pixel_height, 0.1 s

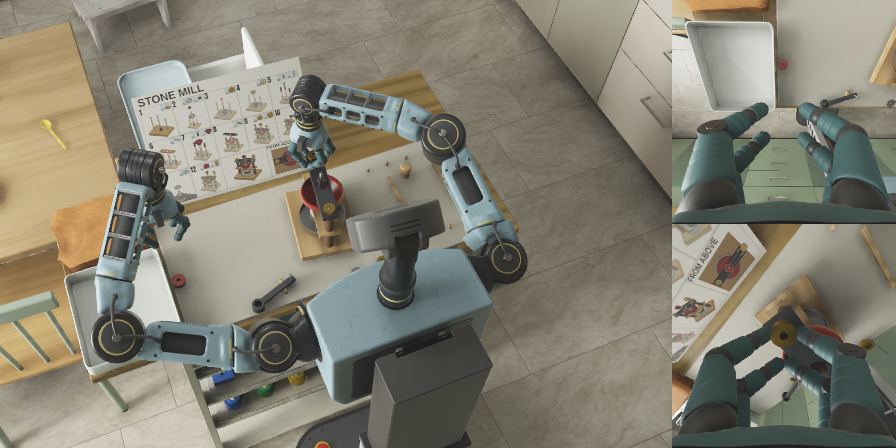R -52 1456 1143, 0 100 0, 92 -1 -39, 22, tips 19 -19 131, 19 19 131, -19 8 127, -19 -7 127. L -347 1349 868, 1 100 0, 93 -1 37, 31, tips 19 23 131, 19 -24 131, -19 -24 131, -19 24 131. Base. Camera 1649, 0 83 55, 100 -1 0

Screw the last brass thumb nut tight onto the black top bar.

R306156194501574500485t500507498i500491497m500503501r500497501 L163232300500500500501t500500500i500500500m500500500r500500500 B500500500
